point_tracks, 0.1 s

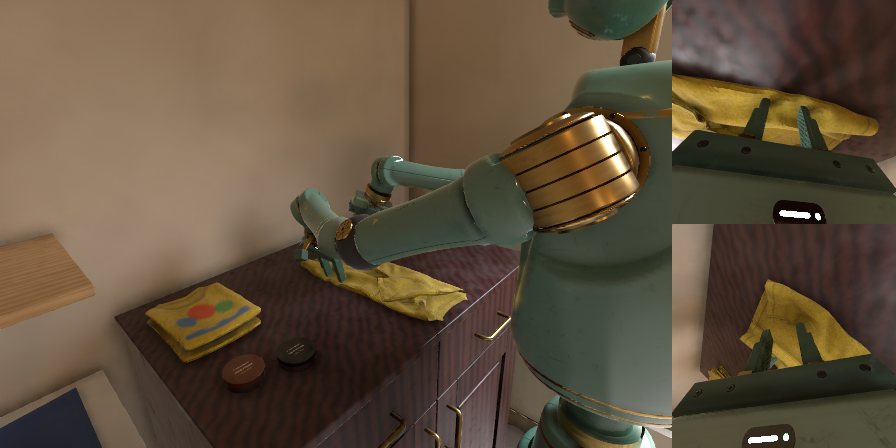R 60 31 1082, -36 80 48, 93 33 15, 33. L -3 131 1001, 27 81 52, -69 -21 69, 39. Base. Camera 487, -6 -94 -35
0: (373.8, 198.6, 1.024)
1: (347.5, 230.7, 1.078)
2: (365.0, 237.0, 1.086)
10: (320.4, 236.7, 0.938)
11: (326.1, 269.8, 1.021)
12: (341.9, 276.6, 0.980)
base: (0.000, 0.000, 0.000)

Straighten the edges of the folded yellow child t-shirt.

0: (371.7, 201.1, 1.022)
1: (345.1, 232.0, 1.079)
2: (362.3, 236.9, 1.093)
10: (320.3, 237.7, 0.939)
11: (326.1, 270.8, 1.021)
12: (341.8, 277.6, 0.980)
